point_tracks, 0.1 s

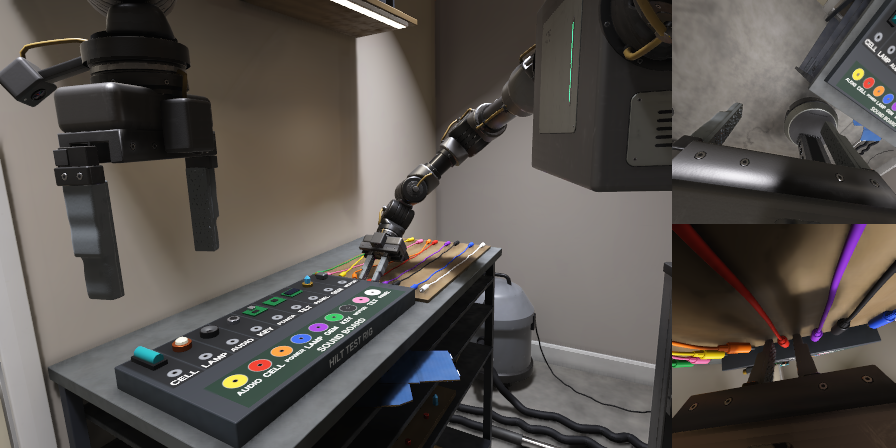R 84 136 1070, -41 75 -51, 82 6 -56, 25. L -133 24 330, 5 98 19, 25 -20 95, 110. Base. Camera 364, -5 -98 -19
0: (385.2, 240.0, 1.132)
1: (360.7, 276.0, 1.083)
2: (376.5, 278.4, 1.057)
10: (141.7, 92.7, 0.308)
11: (207.7, 235.2, 0.392)
12: (97.5, 281.4, 0.269)
base: (0.000, 0.000, 0.000)

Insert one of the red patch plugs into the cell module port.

0: (385.5, 241.2, 1.132)
1: (361.1, 277.4, 1.084)
2: (376.9, 279.8, 1.058)
10: (141.5, 93.2, 0.308)
11: (207.4, 235.4, 0.393)
12: (97.3, 281.5, 0.269)
